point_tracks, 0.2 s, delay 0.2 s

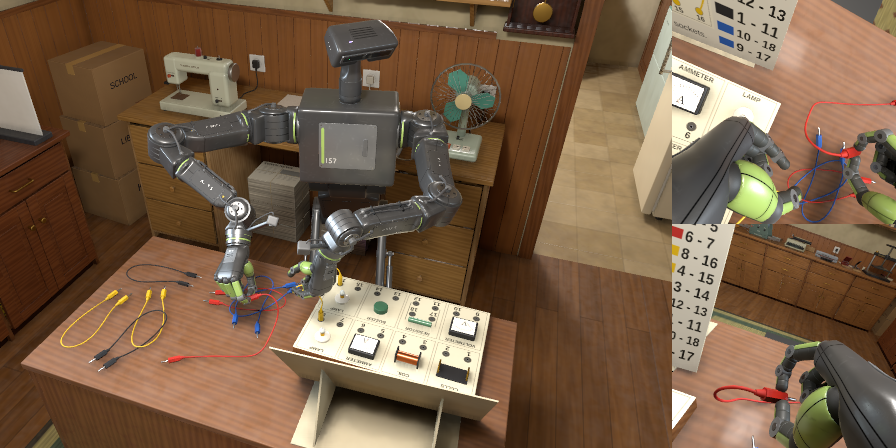R -213 189 1322, 27 91 30, -40 39 -83, 0, tips 18 35 106, 26 56 107, 6 45 62, -11 43 56, -22 42 51. L -101 139 1310, -67 13 73, -23 -97 -3, 11, tips 15 -28 124, 15 -65 125, 6 -43 74, -10 -40 66, -21 -39 59. Base. Camera 1827, 1 -82 -58
0: (230.7, 256.7, 1.286)
1: (249.2, 299.0, 1.330)
2: (244.7, 303.2, 1.313)
3: (0.018, 0.035, 0.106)
4: (0.026, 0.056, 0.107)
5: (0.006, 0.045, 0.062)
6: (-0.011, 0.043, 0.056)
7: (-0.022, 0.042, 0.051)
10: (326.1, 277.9, 1.222)
11: (291.6, 274.5, 1.309)
12: (294.6, 287.0, 1.310)
13: (0.015, -0.028, 0.124)
14: (0.015, -0.065, 0.125)
15: (0.006, -0.043, 0.074)
16: (-0.010, -0.040, 0.066)
17: (-0.021, -0.039, 0.059)
base: (0.000, 0.000, 0.000)

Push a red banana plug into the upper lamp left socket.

0: (230.0, 256.8, 1.286)
1: (248.6, 299.0, 1.331)
2: (244.2, 303.2, 1.314)
3: (0.020, 0.047, 0.100)
4: (0.021, 0.047, 0.101)
5: (0.006, 0.045, 0.063)
10: (325.8, 287.5, 1.235)
11: (278.2, 284.7, 1.280)
12: (281.6, 296.7, 1.288)
13: (0.016, -0.028, 0.124)
14: (0.015, -0.066, 0.125)
